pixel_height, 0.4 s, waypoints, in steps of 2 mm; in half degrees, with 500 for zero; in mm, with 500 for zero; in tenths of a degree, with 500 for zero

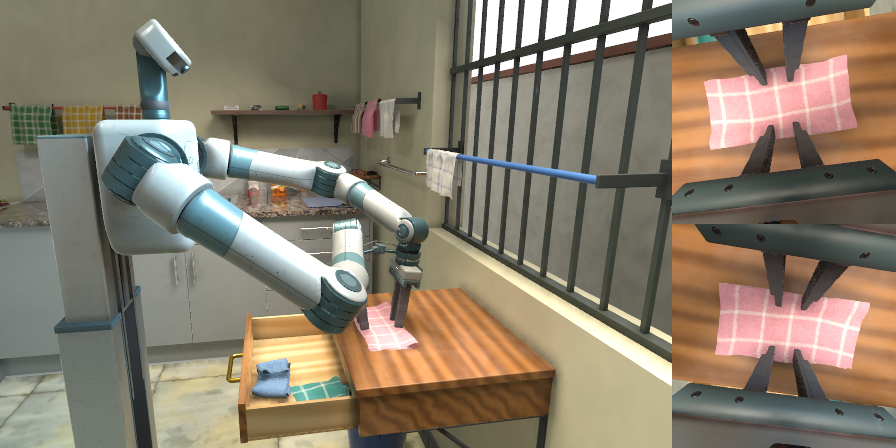R 70 535 1098, 16 99 3, 16 0 -99, 34. L 166 538 1113, -13 99 -3, -16 0 99, 34. Base. Camera 1372, 0 23 97, 100 1 0

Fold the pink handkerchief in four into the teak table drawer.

R362322416 L395320416500500500499 B500500500
